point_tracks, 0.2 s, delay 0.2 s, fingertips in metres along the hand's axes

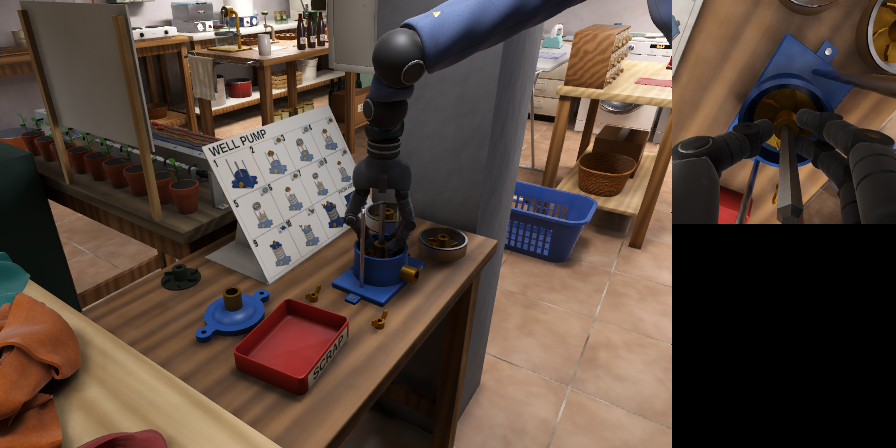R 87 31 953, 0 89 46, 100 3 -8, 20, tips 0 -22 176, 15 21 178, -15 20 178. Base. Camera 554, -1 -89 -46
0: (381.2, 182.6, 0.898)
1: (368.7, 238.1, 0.955)
2: (389.0, 238.8, 0.952)
3 thumb: (0.000, -0.022, 0.176)
4 index: (0.015, 0.021, 0.178)
5 middle: (-0.015, 0.020, 0.178)
base: (0.000, 0.000, 0.000)

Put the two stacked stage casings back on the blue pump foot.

0: (383.2, 147.3, 0.867)
1: (366.6, 206.7, 0.924)
2: (394.7, 207.6, 0.920)
3 thumb: (0.000, -0.029, 0.176)
4 index: (0.015, 0.027, 0.178)
5 middle: (-0.015, 0.028, 0.178)
